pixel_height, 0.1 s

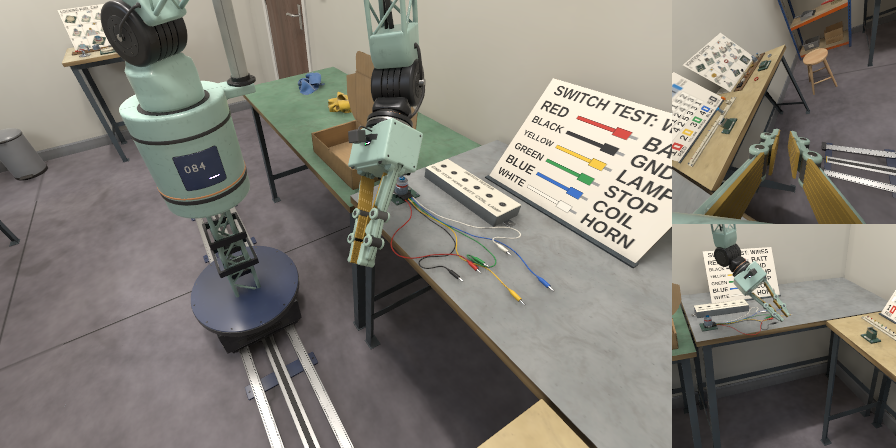R 22 463 433, -25 66 -71, -54 52 67, 19. Base. Camera 613, -4 67 75, 100 6 0

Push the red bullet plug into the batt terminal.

R385250131493476512500 B500500500
